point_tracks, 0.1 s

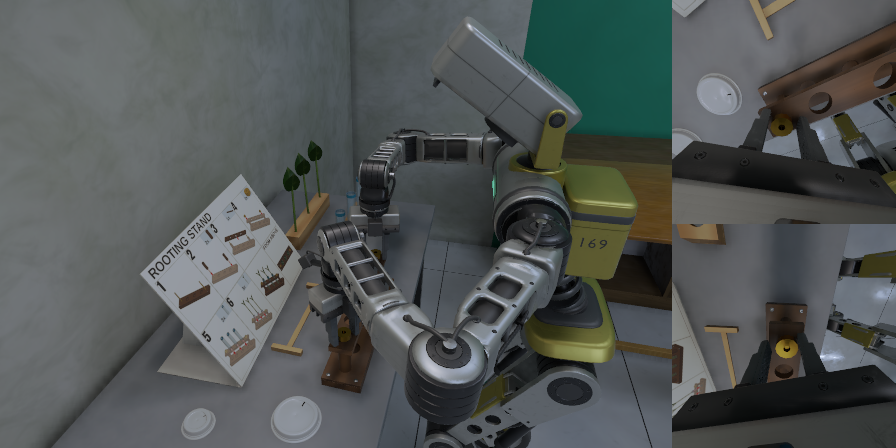R 91 71 1047, 4 86 51, 100 -2 -4, 37. L 15 207 832, 5 86 52, 82 -33 46, 37. Base. Camera 722, -4 -85 -52
0: (373.4, 209.0, 0.985)
1: (361.2, 253.1, 1.048)
2: (385.3, 252.6, 1.046)
10: (340.2, 282.4, 0.770)
11: (355.0, 325.4, 0.845)
12: (330.4, 338.8, 0.818)
base: (0.000, 0.000, 0.000)

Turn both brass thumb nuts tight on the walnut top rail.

0: (373.3, 209.0, 0.985)
1: (361.4, 254.3, 1.044)
2: (384.9, 251.3, 1.050)
10: (340.1, 282.4, 0.770)
11: (353.1, 324.0, 0.849)
12: (332.0, 340.3, 0.815)
